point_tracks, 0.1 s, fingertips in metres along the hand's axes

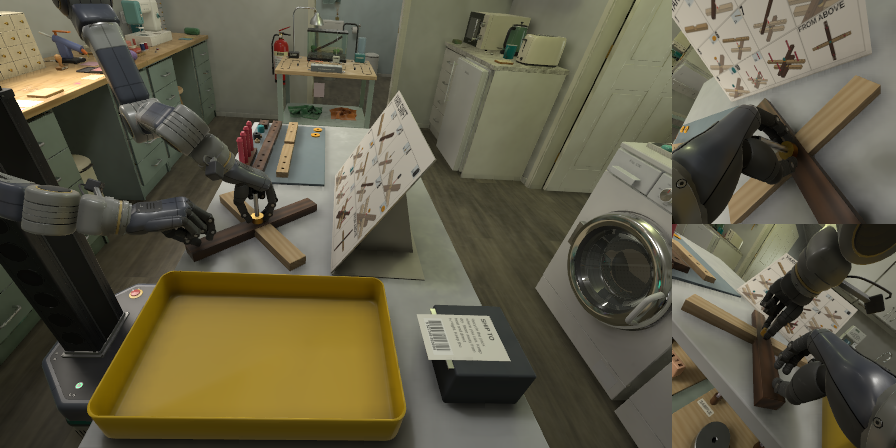R -275 26 674, 40 59 70, 81 -59 4, 11, tips 15 34 124, 24 60 126, 6 60 125, -10 40 66, -21 39 60. L -180 -19 750, -6 81 58, -88 23 -41, 20, tips 16 -29 124, 24 -64 125, 6 -64 125, -10 -40 63, -21 -39 57. Base. Camera 1276, 6 -81 -58
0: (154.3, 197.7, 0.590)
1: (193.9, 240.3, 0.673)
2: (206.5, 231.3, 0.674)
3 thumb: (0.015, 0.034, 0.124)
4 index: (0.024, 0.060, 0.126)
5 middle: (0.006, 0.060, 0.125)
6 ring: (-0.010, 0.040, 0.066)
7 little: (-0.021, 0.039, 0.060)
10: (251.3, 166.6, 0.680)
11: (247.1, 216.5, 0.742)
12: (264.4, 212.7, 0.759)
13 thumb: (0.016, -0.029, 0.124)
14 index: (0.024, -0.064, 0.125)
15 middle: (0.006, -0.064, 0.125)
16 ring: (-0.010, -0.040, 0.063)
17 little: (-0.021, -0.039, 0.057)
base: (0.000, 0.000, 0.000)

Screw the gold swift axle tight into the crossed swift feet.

0: (155.1, 199.8, 0.593)
1: (191.9, 243.7, 0.676)
2: (208.8, 231.6, 0.678)
3 thumb: (0.014, 0.023, 0.126)
4 index: (0.023, 0.060, 0.125)
6 ring: (-0.010, 0.040, 0.067)
10: (252.0, 166.5, 0.681)
11: (250.4, 214.1, 0.750)
12: (261.6, 214.6, 0.752)
13 thumb: (0.017, -0.049, 0.118)
14 index: (0.023, -0.055, 0.123)
15 middle: (0.005, -0.055, 0.122)
16 ring: (-0.010, -0.040, 0.060)
17 little: (-0.020, -0.040, 0.055)
